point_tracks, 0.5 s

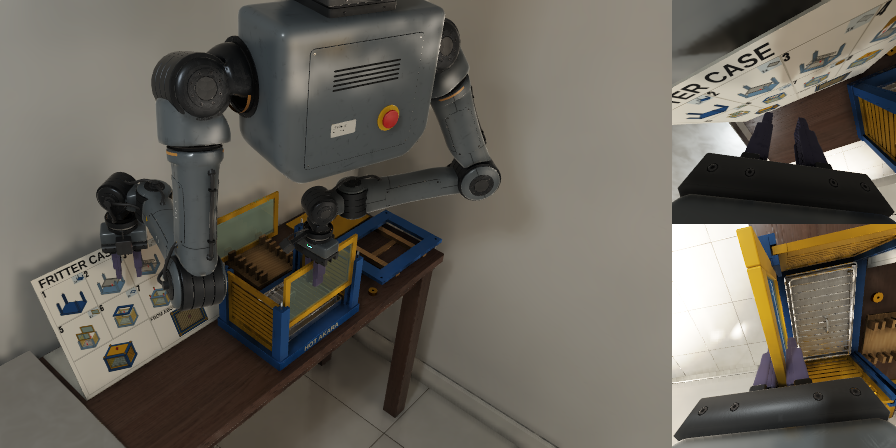R -52 130 1540, -8 82 56, -76 -41 50, 12. L -472 105 1455, -8 82 56, 97 -8 25, 32. Base. Camera 1195, 7 -82 -57
0: (316.4, 236.5, 1.472)
1: (318.4, 280.0, 1.532)
2: (308.4, 273.9, 1.548)
10: (122.0, 226.1, 1.388)
11: (139.9, 268.1, 1.462)
12: (115.9, 270.4, 1.449)
base: (0.000, 0.000, 0.000)

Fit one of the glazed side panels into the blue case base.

0: (314.4, 262.7, 1.518)
1: (318.7, 305.2, 1.574)
2: (304.9, 296.4, 1.597)
10: (122.2, 226.1, 1.388)
11: (140.1, 268.0, 1.462)
12: (116.1, 270.3, 1.449)
